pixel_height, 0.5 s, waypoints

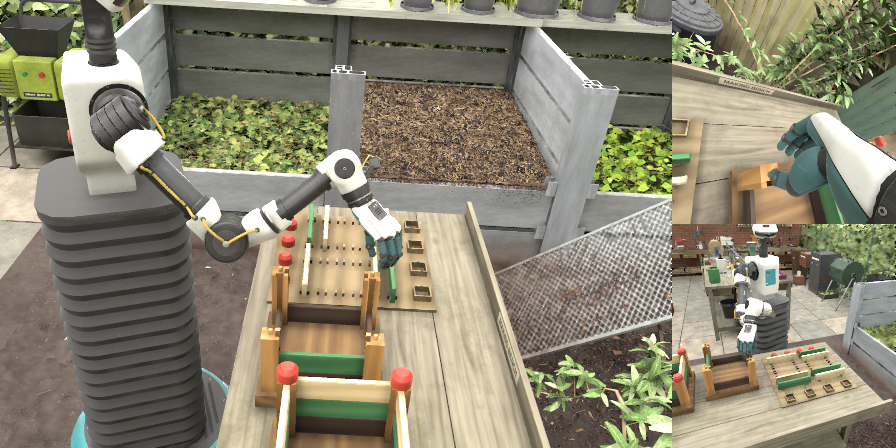R 145 804 1157, 1 100 2, 82 1 -57, 28, tips 15 25 125, 21 68 126, 4 69 126, -12 69 122, -27 70 109. Base. Camera 1045, 3 53 85, 100 -5 0

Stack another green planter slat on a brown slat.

R388243204498460500501t500500500i500500500m500500500r500500499l500500500 B500500500
